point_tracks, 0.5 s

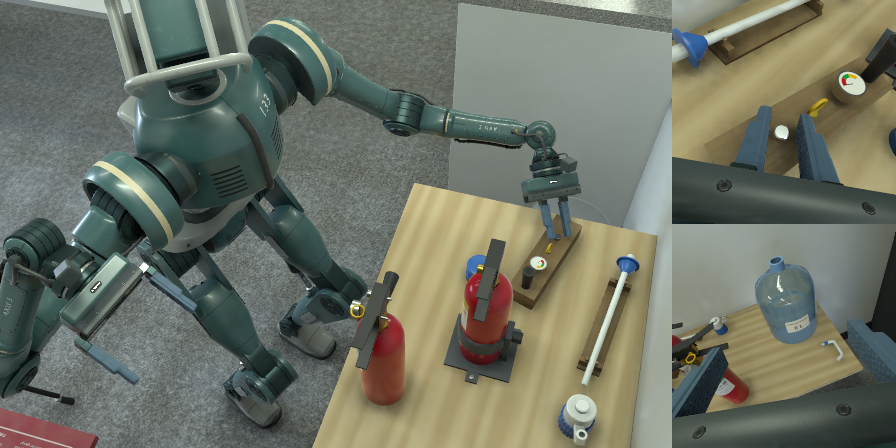R -236 155 958, 80 60 1, -53 72 -45, 110. L 473 17 1515, 17 98 -4, -98 17 -2, 24. Base. Camera 1321, -9 -60 -80
0: (87.1, 284.9, 0.956)
1: (189.1, 301.5, 0.987)
2: (126.8, 378.0, 0.928)
10: (547.4, 175.6, 1.520)
11: (547.7, 232.9, 1.514)
12: (568.0, 229.3, 1.515)
base: (0.000, 0.000, 0.000)

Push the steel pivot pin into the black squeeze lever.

0: (87.0, 284.9, 0.956)
1: (189.0, 301.4, 0.987)
2: (126.6, 377.9, 0.928)
10: (546.9, 177.2, 1.524)
11: (552.9, 233.3, 1.519)
12: (562.1, 231.7, 1.519)
